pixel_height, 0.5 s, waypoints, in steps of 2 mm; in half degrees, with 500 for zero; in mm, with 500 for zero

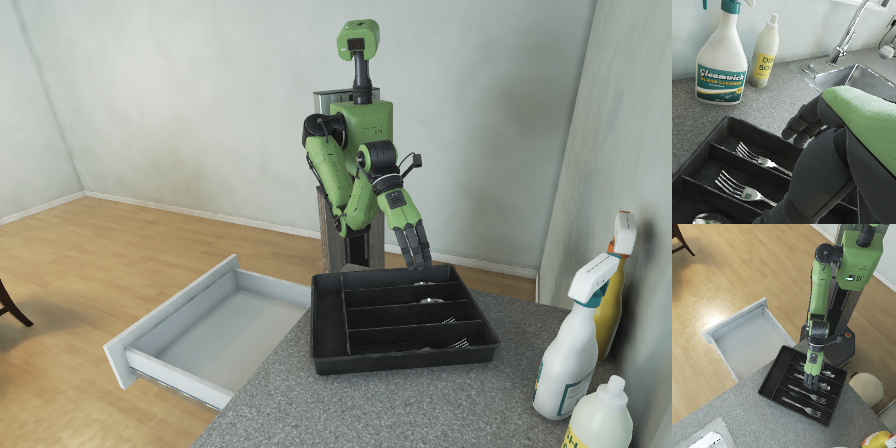R 148 390 664, 26 96 -6, 6 -8 -99, 83, tips 15 -2 124, 21 96 126, 4 95 126, -12 96 122. Camera 1471, -3 43 90, 100 6 0

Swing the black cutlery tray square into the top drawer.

R399284493496509498499t500500500i500500500m500500500r500500500
